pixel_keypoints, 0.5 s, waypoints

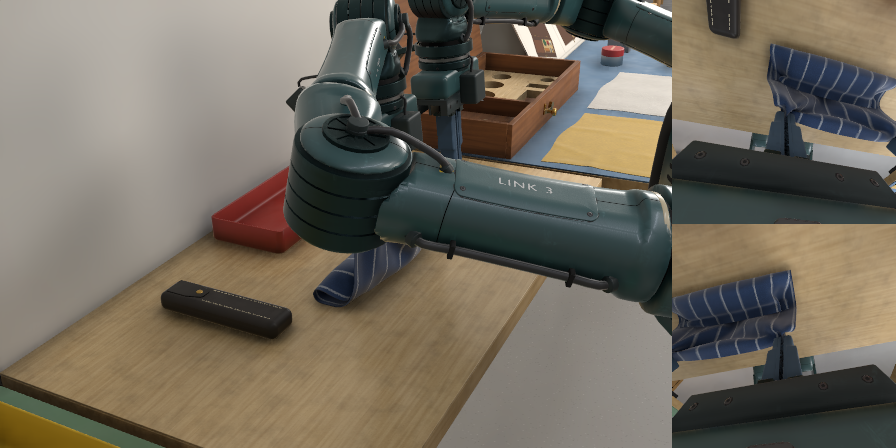R 147 -83 1087, 12 92 37, 48 -38 79, 2. L 58 -14 952, 13 91 38, 49 -40 78, 2. Base. Camera 513, -4 -90 -43

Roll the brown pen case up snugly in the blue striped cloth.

R533296558548428552554422548 L460358569489498555481507560 B500500500
